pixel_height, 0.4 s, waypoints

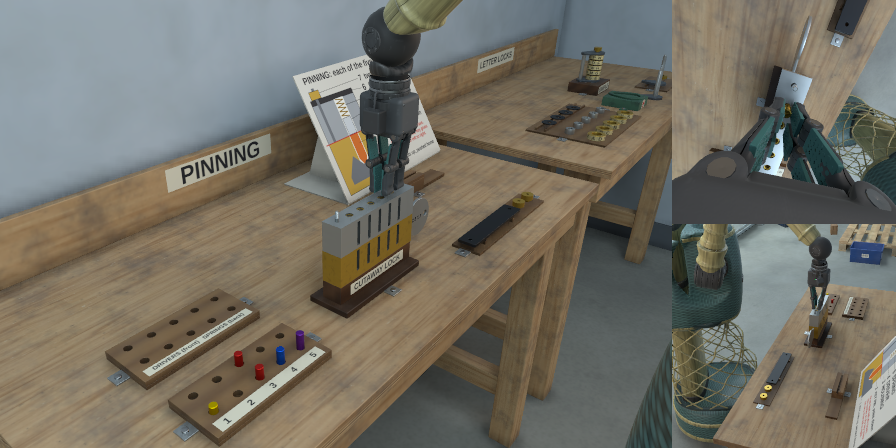R 82 386 898, 1 100 0, 77 0 -64, 11. Camera 564, 0 46 89, 100 1 0

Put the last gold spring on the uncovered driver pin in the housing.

R386182172500500500497
